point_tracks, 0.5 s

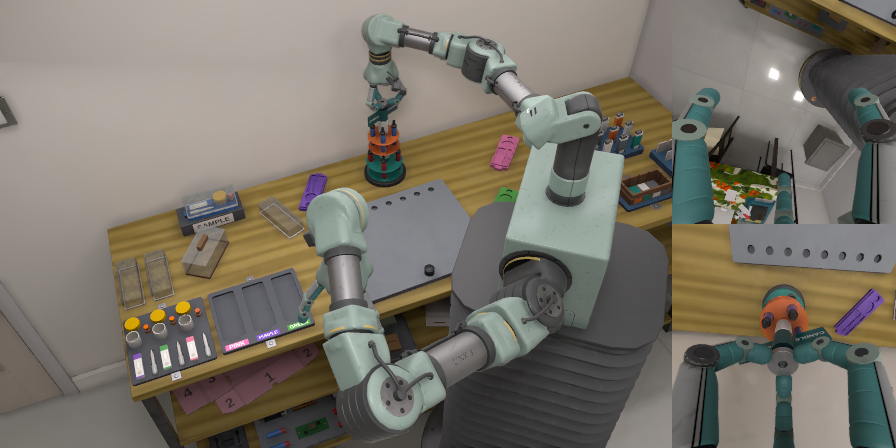R 131 -339 1900, 8 68 73, -99 -2 13, 26, tips 0 -22 132, 19 8 131, -18 10 132. L 23 149 1184, 8 68 73, 36 -70 61, 142, tips 0 82 147, 71 -41 147, -71 -41 147. Base. Camera 1429, -8 -68 -73
0: (379.7, 67.6, 1.813)
1: (389.2, 103.4, 1.897)
2: (373.0, 103.5, 1.903)
3: (0.000, -0.022, 0.132)
4: (0.019, 0.008, 0.131)
5: (-0.018, 0.010, 0.132)
10: (342.7, 264.4, 1.097)
11: (363.2, 273.2, 1.234)
12: (331.1, 344.8, 1.134)
13: (0.000, 0.082, 0.147)
14: (0.071, -0.041, 0.147)
15: (-0.071, -0.041, 0.147)
base: (0.000, 0.000, 0.000)

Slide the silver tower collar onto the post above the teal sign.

0: (379.7, 70.8, 1.821)
1: (386.7, 106.4, 1.906)
2: (375.6, 106.4, 1.910)
3: (0.000, -0.008, 0.122)
4: (0.001, -0.003, 0.117)
5: (0.000, -0.003, 0.117)
10: (342.7, 264.5, 1.097)
11: (363.2, 273.2, 1.234)
12: (331.1, 344.8, 1.134)
